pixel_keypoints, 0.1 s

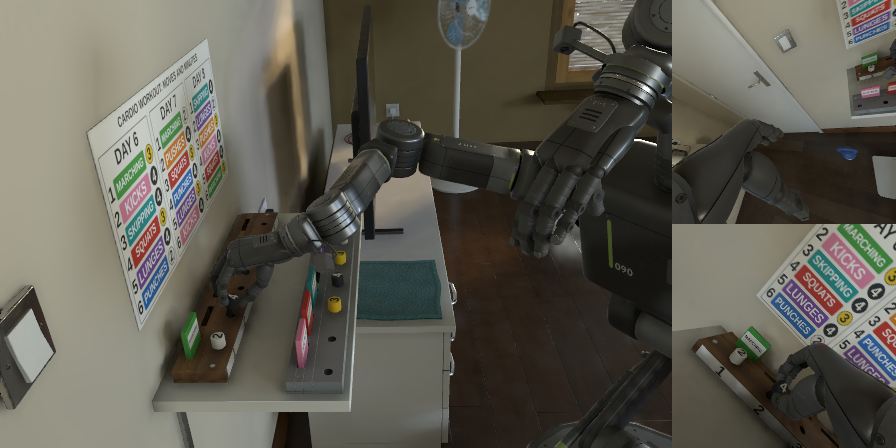R -174 126 1044, -40 80 44, -91 -27 -32, 14, tips 15 32 125, 24 60 125, 7 61 125, -10 43 56, -22 42 51. L 244 -3 670, 7 88 46, 85 -29 44, 96, tips 15 12 123, 21 -106 124, 4 -106 125, -13 -107 122, -28 -104 102. Base. Camera 1501, -7 -89 -46

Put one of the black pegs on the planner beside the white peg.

R422528501404612499393608503t500516495i499493498m499490496r500500500l500500500 B500500500
